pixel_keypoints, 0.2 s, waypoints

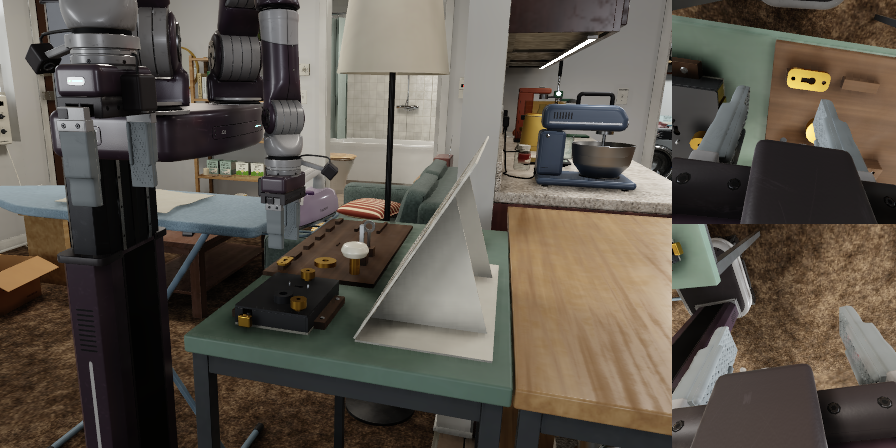R -235 -43 572, 0 97 26, -20 25 -95, 94. L -98 26 1009, -2 97 24, 34 -22 92, 59. Base. Camera 352, 1 -97 -25

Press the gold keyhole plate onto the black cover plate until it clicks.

R271267500311427500248455499 L446429524454512524439528525 B500500500
